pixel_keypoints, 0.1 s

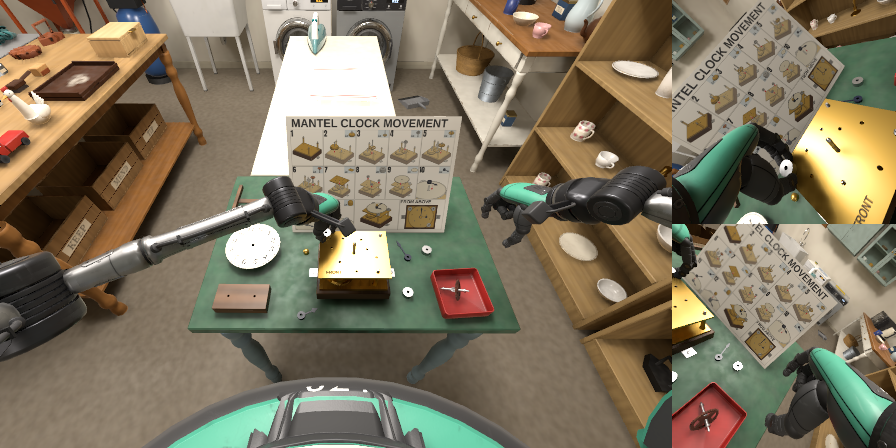R 330 6 574, -1 61 79, -26 -76 59, 39, tips 15 9 124, 15 84 125, 6 43 74, -10 41 66, -21 39 60. L -23 19 649, -2 62 78, -45 69 -56, 17, tips 17 -30 124, 24 -62 125, 6 -63 125, -10 -40 60, -21 -40 54. Base. Head 0 52. Camera 1488, 0 -62 -78

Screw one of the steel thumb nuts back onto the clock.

R691440501666518504651489497t500500500m500500500r500500500l500500500 L487457501485514510493507491t499488496i499505498m500508497r500500499l500500499 B500500500 E500500
